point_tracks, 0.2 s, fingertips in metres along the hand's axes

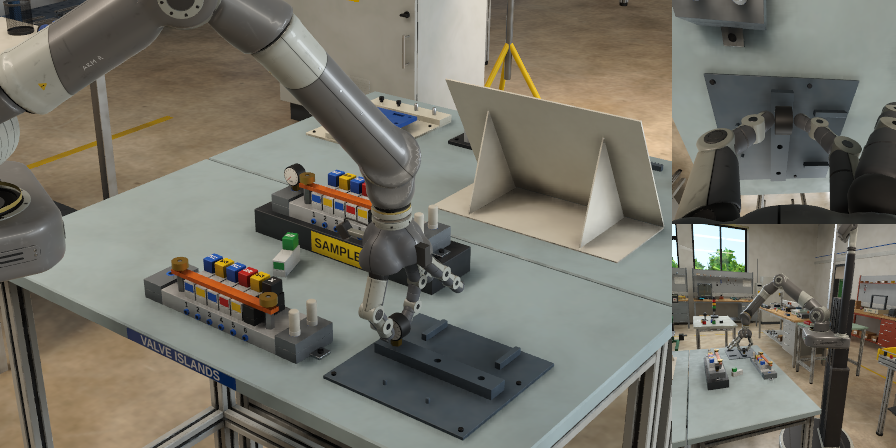R 94 151 1752, 6 89 46, 64 -39 66, 26, tips 0 -25 175, 30 124 157, 0 24 177, -30 125 157. Base. Camera 938, -2 -91 -42
0: (392.4, 252.6, 1.697)
1: (386.3, 326.2, 1.737)
2: (404.1, 313.1, 1.768)
3 thumb: (0.000, -0.025, 0.175)
4 index: (0.030, 0.124, 0.157)
5 middle: (0.000, 0.024, 0.177)
6 ring: (-0.030, 0.125, 0.157)
base: (0.000, 0.000, 0.000)

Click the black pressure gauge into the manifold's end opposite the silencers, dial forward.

0: (392.5, 252.7, 1.697)
1: (387.7, 325.3, 1.740)
2: (402.9, 314.2, 1.766)
3 thumb: (0.000, -0.021, 0.176)
5 middle: (0.000, 0.020, 0.178)
